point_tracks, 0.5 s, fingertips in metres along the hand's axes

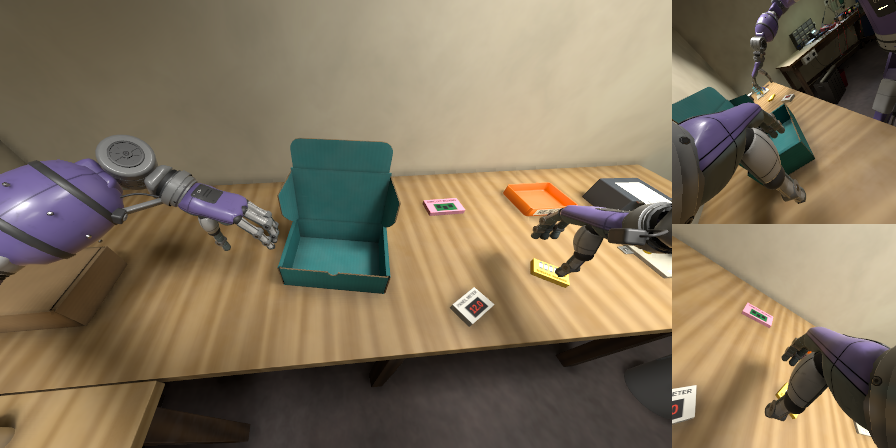R 417 52 434, 3 68 74, 14 -73 67, 71, tips 15 4 125, 21 90 126, 4 90 126, -12 90 122. L -179 40 452, 24 69 68, -96 10 25, 90, tips 15 6 124, 21 -99 125, 4 -99 125, -12 -100 121. Base. Head 0 46. Camera 475, 0 -69 -72
0: (602.5, 204.2, 0.346)
1: (562.7, 270.4, 0.404)
2: (539.0, 232.0, 0.464)
3 thumb: (0.015, 0.004, 0.125)
4 index: (0.021, 0.090, 0.126)
5 middle: (0.004, 0.090, 0.126)
6 ring: (-0.012, 0.090, 0.122)
10: (209.3, 196.9, 0.371)
11: (223.6, 244.8, 0.466)
12: (270.7, 240.7, 0.439)
13 thumb: (0.015, 0.006, 0.124)
14 index: (0.021, -0.099, 0.125)
15 middle: (0.004, -0.099, 0.125)
16 ring: (-0.012, -0.100, 0.121)
base: (0.000, 0.000, 0.000)
head: (-0.001, 0.804)

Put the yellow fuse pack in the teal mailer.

0: (660.8, 205.5, 0.356)
1: (603.2, 268.4, 0.415)
2: (592.4, 235.8, 0.470)
3 thumb: (0.015, 0.004, 0.124)
5 middle: (0.004, 0.089, 0.125)
6 ring: (-0.013, 0.090, 0.122)
10: (209.4, 196.9, 0.371)
11: (223.6, 244.8, 0.466)
12: (270.8, 240.7, 0.439)
13 thumb: (0.015, 0.006, 0.125)
14 index: (0.022, -0.100, 0.126)
head: (0.000, 0.804)
